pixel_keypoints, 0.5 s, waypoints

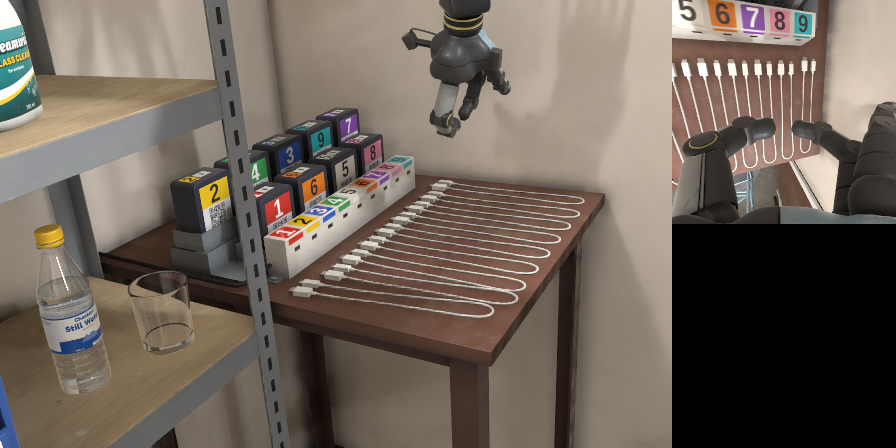R 210 -174 1216, 8 73 68, 55 -60 58, 19, tips 0 -22 158, 30 120 161, 0 20 160, -30 120 161. Base. Camera 484, -9 -92 -37

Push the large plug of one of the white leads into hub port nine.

R622302533607391538616376535t500500500i500505495m500500500r500505495 B500500500
